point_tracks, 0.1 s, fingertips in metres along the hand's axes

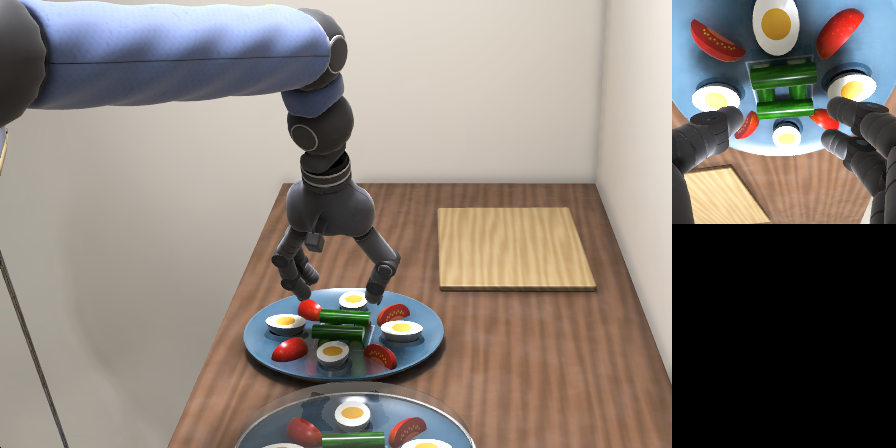R 4 80 1408, 8 75 65, -95 -14 28, 70, tips 0 -47 177, 15 46 178, -15 45 178. Base. Camera 1529, -3 -93 -36
0: (330.3, 214.4, 1.330)
1: (371.0, 289.1, 1.395)
2: (306.1, 278.6, 1.421)
3 thumb: (0.000, -0.047, 0.177)
4 index: (0.015, 0.046, 0.178)
5 middle: (-0.015, 0.045, 0.178)
base: (0.000, 0.000, 0.000)

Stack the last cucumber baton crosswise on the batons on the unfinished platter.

0: (328.2, 194.5, 1.312)
1: (379.9, 273.3, 1.370)
2: (298.0, 262.3, 1.404)
3 thumb: (0.000, -0.062, 0.177)
4 index: (0.015, 0.060, 0.178)
5 middle: (-0.015, 0.060, 0.178)
